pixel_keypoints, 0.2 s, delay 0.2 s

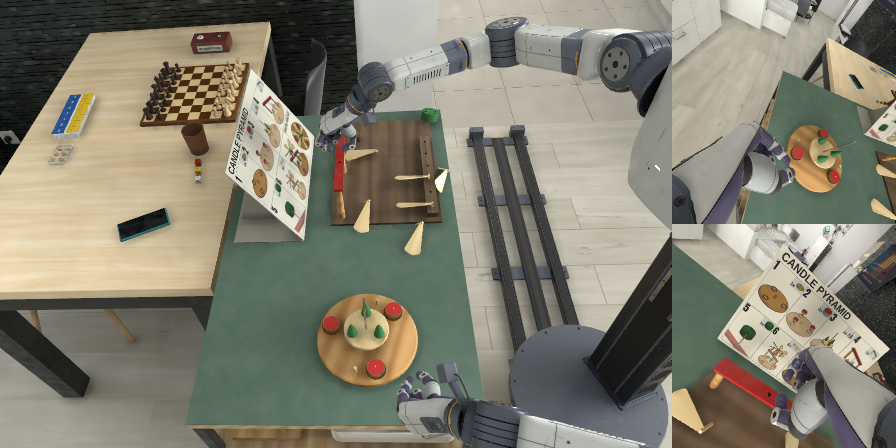R 5 -192 1356, 9 64 77, -100 4 8, 9, tips 17 30 107, 18 65 109, 6 43 75, -10 40 66, -22 39 60. L 141 277 917, 5 -27 96, 83 -53 -19, 0, tips 15 -37 124, 16 -57 126, 6 -44 74, -10 -40 66, -22 -39 59. Base. Camera 1084, -9 -64 -77

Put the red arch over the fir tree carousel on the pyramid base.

R497335500522388497479391502t499460516i505540515m501558551r500500500l500500500 L585794500t500500500i500500500m500500500r500500500l500500500 B500500500
